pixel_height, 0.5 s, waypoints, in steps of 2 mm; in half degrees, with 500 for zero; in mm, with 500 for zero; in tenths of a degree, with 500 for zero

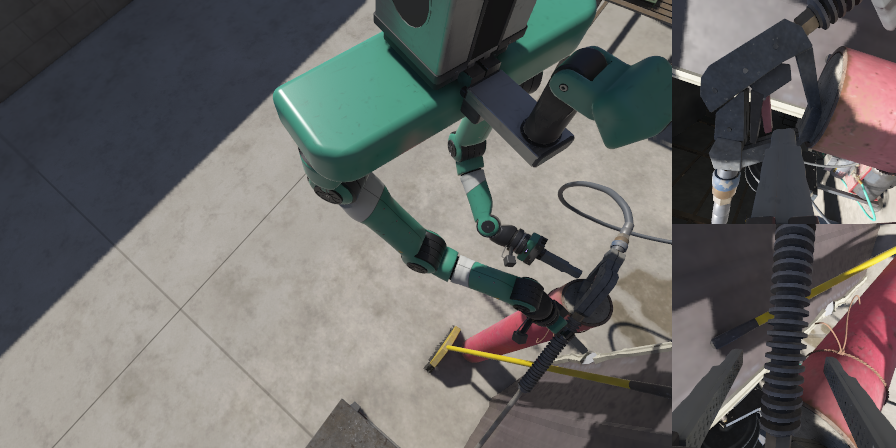R 491 1053 116, 62 73 -29, -35 58 73, 80. L 535 1027 273, 80 -4 -59, -21 91 -35, 0. Base. Camera 2241, -8 92 39, 100 9 0

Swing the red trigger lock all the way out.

R548322616492504474500 L547257605500500500540 B500500500
